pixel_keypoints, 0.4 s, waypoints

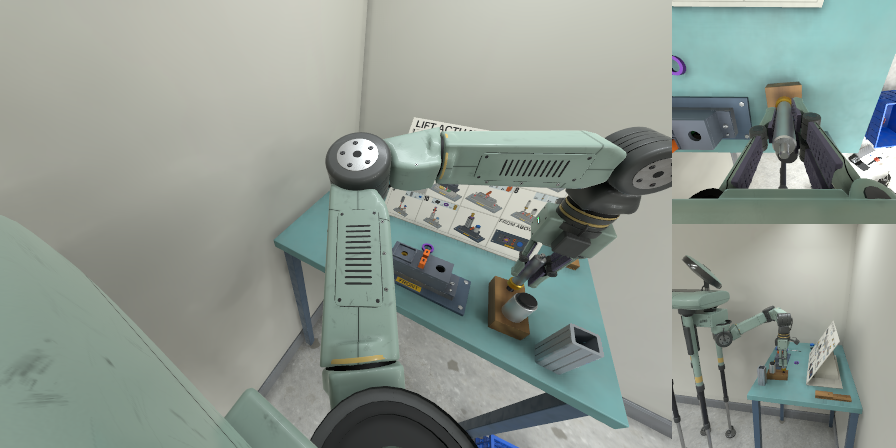R 393 97 460, 0 73 68, 85 36 -39, 18. Base. Camera 486, 0 -73 -68

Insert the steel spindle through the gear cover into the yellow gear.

R766437330705519356719525368 B500500500
